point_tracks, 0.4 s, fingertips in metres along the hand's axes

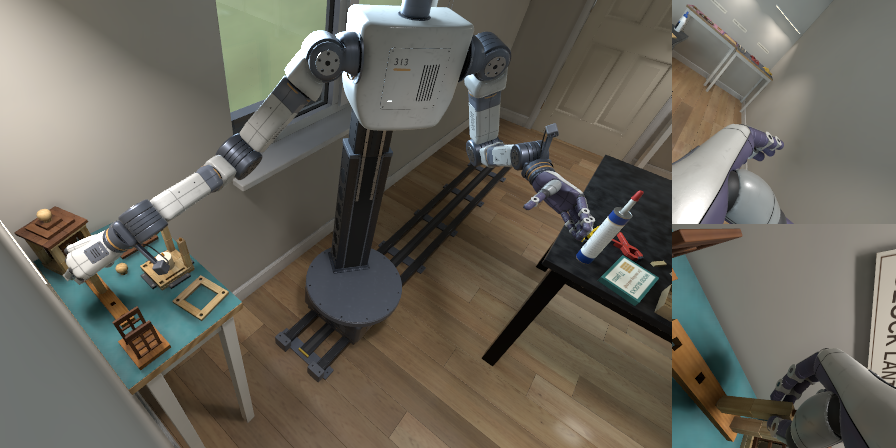R -572 108 844, -60 26 76, -60 48 -64, 12, tips 15 33 124, 24 60 125, 7 60 126, -10 40 63, -21 39 57. L 474 -15 782, -55 64 -53, -83 -43 35, 96, tips 15 12 123, 21 -106 124, 4 -106 125, -13 -107 122, -28 -104 102. Base. Camera 815, 8 -71 -70
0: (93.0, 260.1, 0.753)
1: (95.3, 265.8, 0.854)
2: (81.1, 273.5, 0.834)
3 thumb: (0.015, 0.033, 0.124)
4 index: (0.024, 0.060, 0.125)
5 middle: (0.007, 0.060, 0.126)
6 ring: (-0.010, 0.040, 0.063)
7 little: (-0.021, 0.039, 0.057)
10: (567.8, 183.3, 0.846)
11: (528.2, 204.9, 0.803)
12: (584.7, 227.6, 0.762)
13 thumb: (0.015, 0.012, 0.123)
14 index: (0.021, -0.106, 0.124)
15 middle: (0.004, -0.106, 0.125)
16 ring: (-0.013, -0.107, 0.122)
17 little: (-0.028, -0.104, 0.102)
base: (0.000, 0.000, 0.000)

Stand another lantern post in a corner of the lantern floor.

0: (99.2, 246.7, 0.748)
1: (98.1, 255.5, 0.845)
2: (89.2, 260.2, 0.833)
3 thumb: (0.016, 0.045, 0.121)
4 index: (0.023, 0.053, 0.123)
5 middle: (0.006, 0.054, 0.123)
6 ring: (-0.009, 0.040, 0.058)
7 little: (-0.021, 0.040, 0.053)
10: (567.8, 183.3, 0.846)
11: (528.3, 204.8, 0.803)
12: (584.7, 227.6, 0.762)
